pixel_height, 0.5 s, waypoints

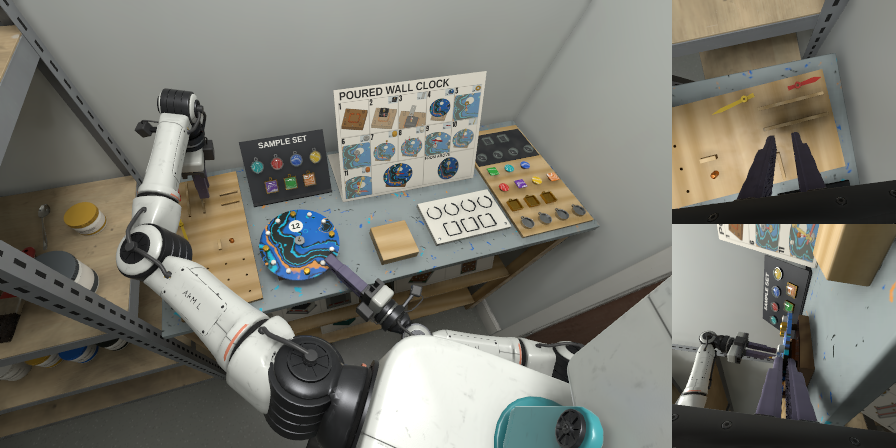R 17 702 328, -72 0 69, 0 100 0, 6. L -321 670 518, -12 99 -1, -21 -2 98, 24. Base. Camera 744, 3 85 53, 100 -4 0

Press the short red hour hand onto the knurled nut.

R330261042500500500494 L173184063497521506500
